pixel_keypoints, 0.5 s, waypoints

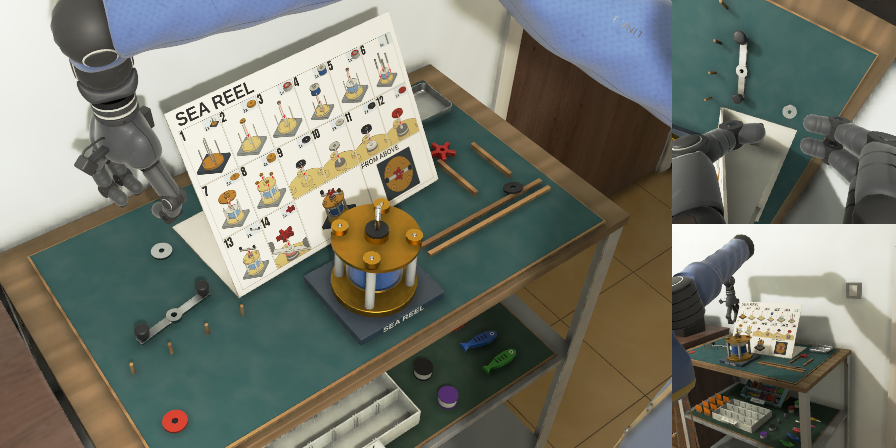R -282 -27 1276, 4 68 73, -81 -40 42, 43, tips 0 -34 158, 15 32 160, -15 31 160. Base. Camera 1039, 1 -69 -72

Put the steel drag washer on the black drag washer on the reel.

R307437567336530564308504563t500499500i500500500m500500500 B500500500
